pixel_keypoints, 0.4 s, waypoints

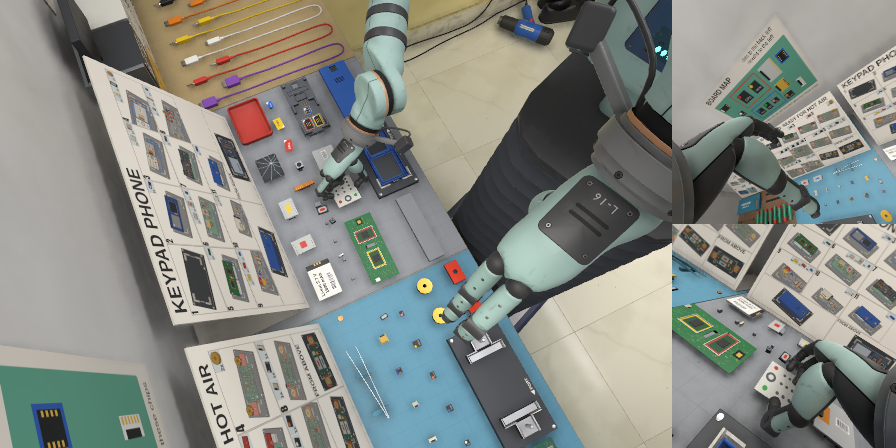R 16 -58 863, 15 59 80, -90 42 -14, 26, tips 13 12 91, 13 66 91, 5 37 59. L 123 35 343, 1 34 94, 71 -66 23, 81, tips 13 10 103, 18 -89 104, 3 -90 105. Base. Camera 799, -1 -34 -94

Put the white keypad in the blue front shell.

R498374476517438479499452479t500500499i500498499m500500500 L738483502703502501618641501 B500500500
